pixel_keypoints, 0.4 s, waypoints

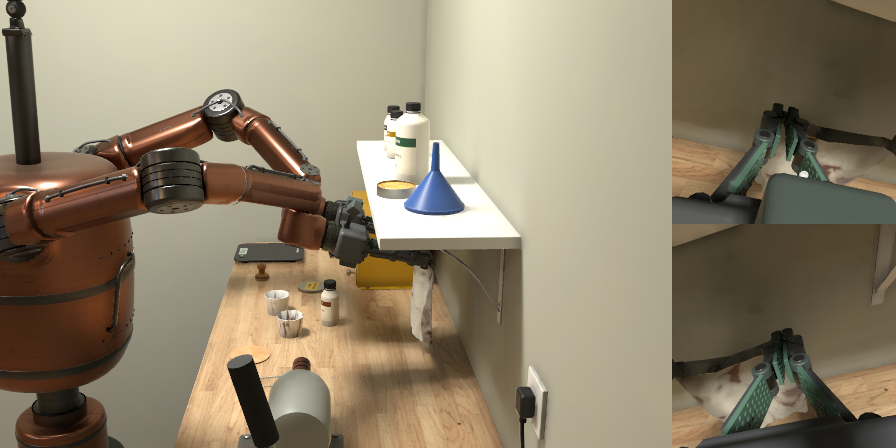R 177 74 1627, 97 24 9, 1 28 -96, 1. L 174 25 1789, 97 24 9, 2 29 -96, 7. Camera 811, -1 -96 -28

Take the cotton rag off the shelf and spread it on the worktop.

R528530500582549498583552502 L524496500574518498573511502
